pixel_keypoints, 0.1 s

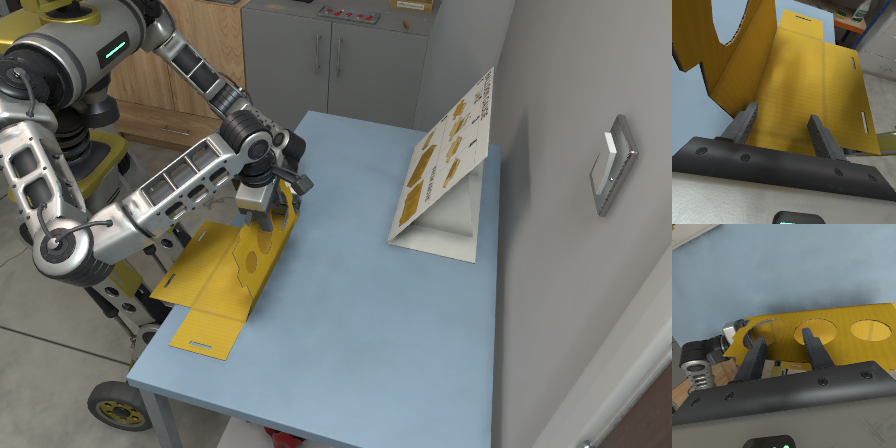R -118 -22 903, 6 51 86, -22 85 -48, 50. L -153 21 1068, -22 95 -22, -97 -20 14, 70. Base. Camera 1537, 6 -76 -65

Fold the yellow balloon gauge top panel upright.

R413428522431462519421506522 L441442507409513510447525511 B500500500
